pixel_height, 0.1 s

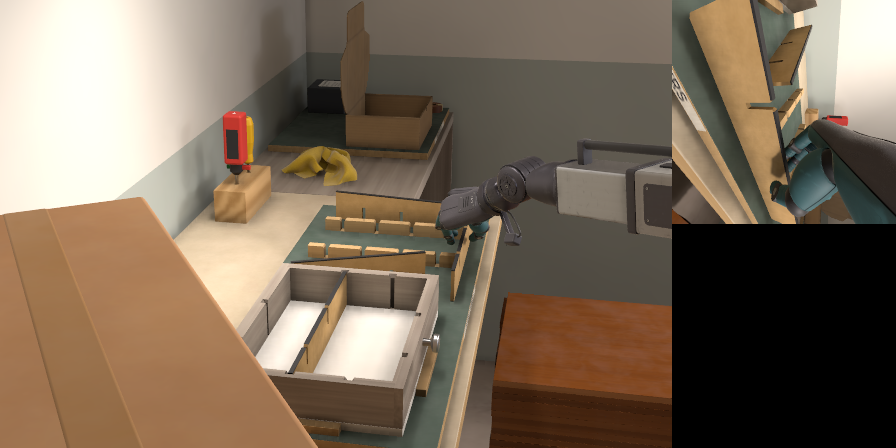R 228 675 1725, 16 72 67, -98 3 20, 22, tips 13 30 122, 21 70 124, 4 65 123, -9 31 78, -18 32 71. Base. Camera 745, 0 35 94, 100 1 0

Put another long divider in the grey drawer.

R462239064500500500499t500500500i500499500m500500499r500500499l500500500 B500500500
